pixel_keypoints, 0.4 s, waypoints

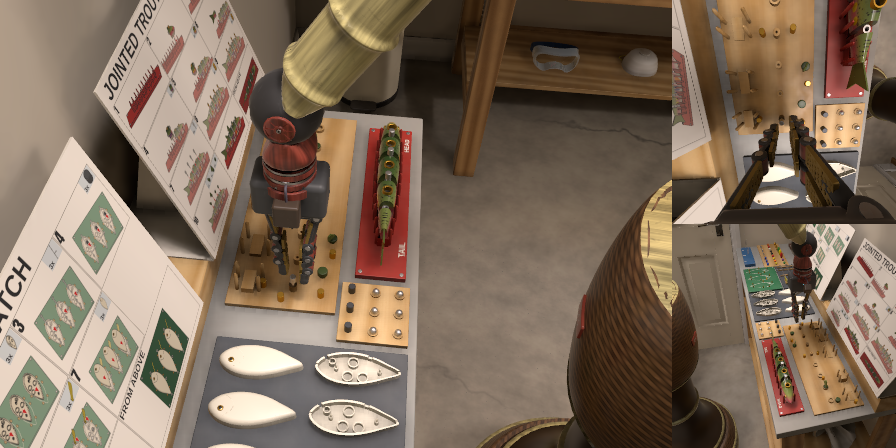R -57 53 977, -1 65 76, 99 9 -6, 17. Base. Camera 852, 2 -65 -76

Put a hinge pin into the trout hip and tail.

R452480503442563503468567503 B500500500
